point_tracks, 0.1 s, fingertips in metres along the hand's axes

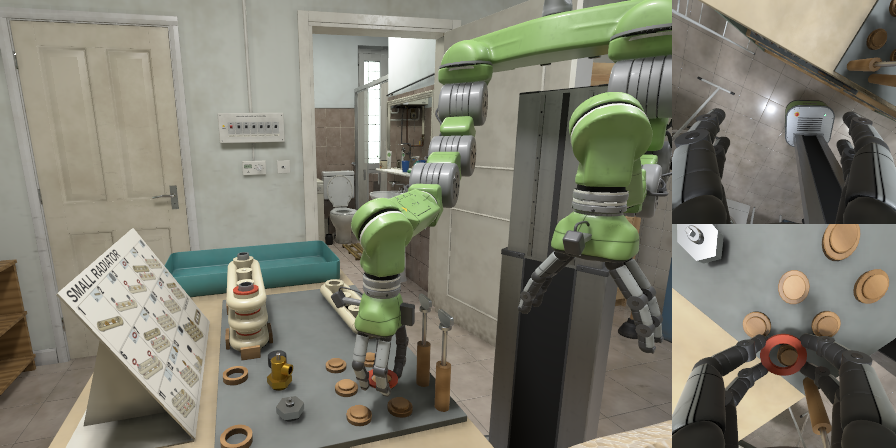R 76 253 654, 2 98 21, 47 -19 86, 36, tips 19 -26 146, 18 25 146, -18 26 146, -18 -27 146. L 345 130 543, 2 98 21, -64 -15 76, 126, tips 18 74 147, 18 -74 147, -18 -74 147, -18 74 147. Base. Camera 458, -2 -98 -21
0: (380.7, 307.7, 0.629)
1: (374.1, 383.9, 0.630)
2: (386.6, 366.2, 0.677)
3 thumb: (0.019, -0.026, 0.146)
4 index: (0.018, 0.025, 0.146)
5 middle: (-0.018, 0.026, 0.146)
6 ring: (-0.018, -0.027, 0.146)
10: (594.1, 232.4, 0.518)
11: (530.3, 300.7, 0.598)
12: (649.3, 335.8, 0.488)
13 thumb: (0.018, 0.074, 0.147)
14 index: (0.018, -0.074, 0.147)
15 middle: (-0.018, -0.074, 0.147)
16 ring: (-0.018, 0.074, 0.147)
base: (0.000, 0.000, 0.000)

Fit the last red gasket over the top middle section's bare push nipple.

0: (351.8, 281.5, 0.654)
1: (347.6, 352.5, 0.662)
2: (357.9, 341.4, 0.697)
3 thumb: (0.019, -0.023, 0.145)
4 index: (0.018, 0.020, 0.145)
5 middle: (-0.018, 0.020, 0.145)
6 ring: (-0.018, -0.020, 0.145)
10: (593.4, 232.3, 0.518)
11: (529.8, 300.7, 0.598)
12: (648.7, 335.7, 0.488)
